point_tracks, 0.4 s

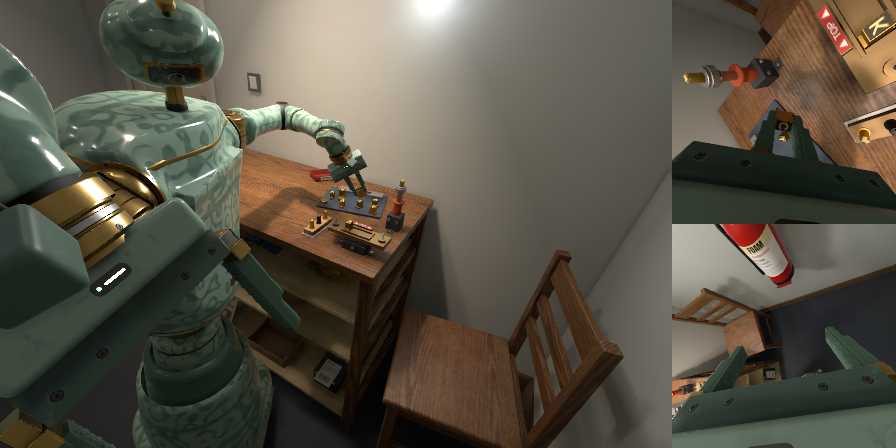R -72 112 207, 52 76 38, -48 63 -60, 110. L 77 -112 991, 45 71 55, -88 44 15, 21. Base. Camera 532, 6 -86 -50
0: (82.0, 260.9, 0.161)
1: (285.1, 309.6, 0.246)
2: (148.3, 498.8, 0.167)
10: (342.6, 158.9, 0.925)
11: (352.8, 191.8, 0.994)
12: (364.0, 186.0, 0.988)
base: (0.000, 0.000, 0.000)

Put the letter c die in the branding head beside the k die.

0: (81.9, 261.4, 0.161)
1: (285.2, 309.8, 0.246)
2: (148.5, 499.2, 0.167)
10: (352.8, 163.5, 0.856)
11: (356.2, 202.3, 0.911)
12: (361.0, 199.6, 0.921)
